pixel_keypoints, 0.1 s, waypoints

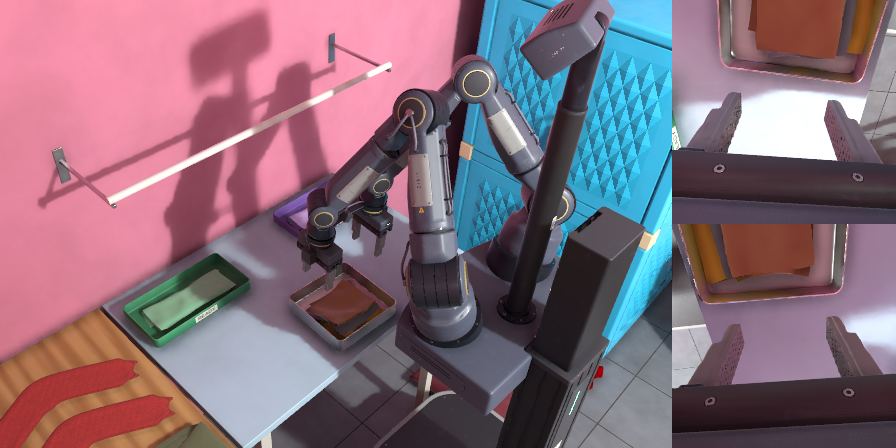R 80 49 1742, -6 73 68, -69 -53 50, 69. L -45 127 1647, -7 73 68, 69 53 -50, 70. Base. Camera 1351, 2 -76 -65

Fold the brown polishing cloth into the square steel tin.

done
